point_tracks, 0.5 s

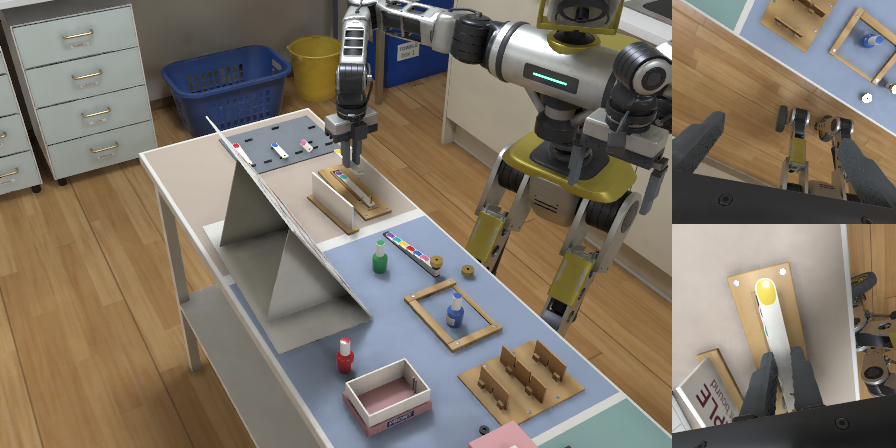R 35 -147 1655, 1 79 61, 87 -31 38, 15. L 432 -52 1134, 1 80 61, -73 -41 54, 110. Base. Camera 950, -1 -80 -61
0: (350.4, 113.5, 1.581)
1: (343.6, 161.4, 1.648)
2: (356.7, 157.3, 1.662)
10: (626.2, 123.1, 1.061)
11: (570.6, 174.7, 1.169)
12: (648.1, 206.1, 1.098)
base: (0.000, 0.000, 0.000)

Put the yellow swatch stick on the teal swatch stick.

0: (361.7, 133.4, 1.539)
1: (357.1, 181.0, 1.609)
2: (364.8, 178.5, 1.616)
10: (626.2, 123.2, 1.061)
11: (570.6, 174.8, 1.169)
12: (648.1, 206.2, 1.098)
